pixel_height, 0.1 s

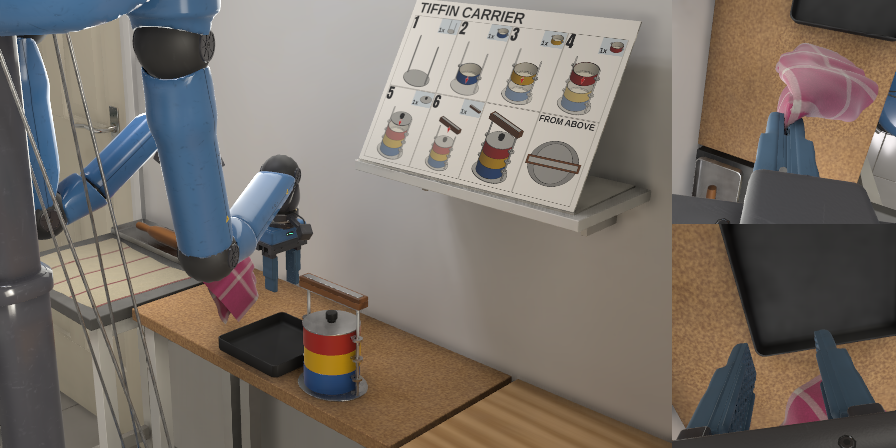R -105 752 1773, 0 100 0, -71 0 -70, 46. L -243 630 1866, 37 93 4, -66 29 -70, 2. Base. Camera 876, 0 34 94, 100 0 0

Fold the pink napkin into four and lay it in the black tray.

R276279123 L210216218495501506498 B500500500
